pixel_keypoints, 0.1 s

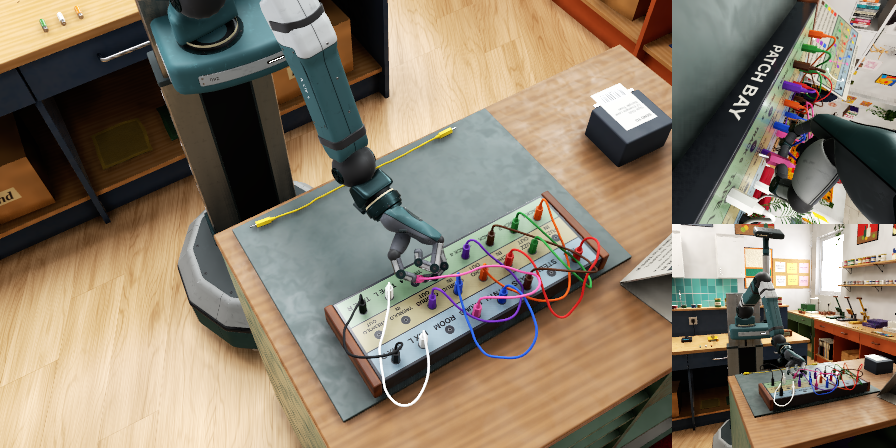R 145 105 1204, 0 100 -8, 100 -1 -9, 0, tips 17 34 106, 23 55 107, 7 45 63. Base. Camera 1147, -7 -58 -81

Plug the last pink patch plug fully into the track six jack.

R586489501583592501592592502t502510495i498490494m500500500 B500500500
